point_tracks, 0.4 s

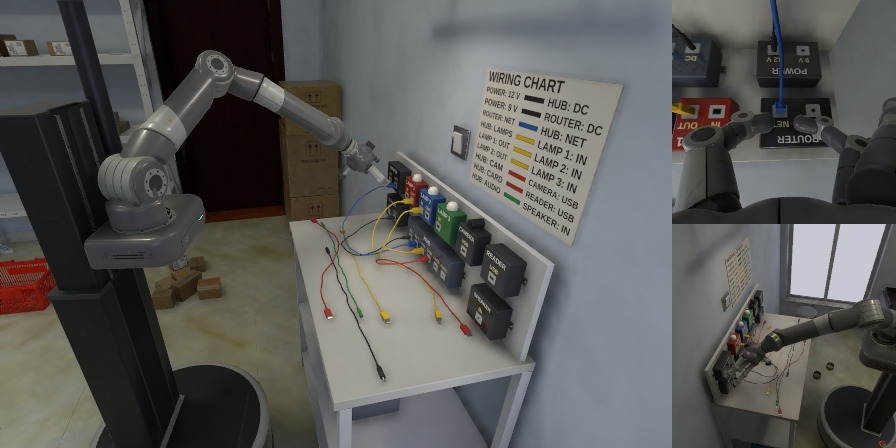R 177 -164 1368, 70 52 50, -23 -49 84, 23, tips 0 -24 158, 30 124 157, 0 22 160, -30 124 157. Camera 671, -1 -89 -45
0: (361.3, 159.0, 1.308)
1: (384.8, 180.9, 1.350)
2: (380.8, 176.4, 1.386)
3: (0.000, -0.024, 0.158)
4: (0.030, 0.124, 0.157)
5: (0.000, 0.022, 0.160)
6: (-0.030, 0.124, 0.157)

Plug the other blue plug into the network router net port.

0: (361.3, 166.7, 1.323)
1: (386.7, 186.0, 1.359)
2: (382.9, 181.5, 1.396)
4: (0.030, 0.124, 0.158)
5: (0.000, 0.021, 0.160)
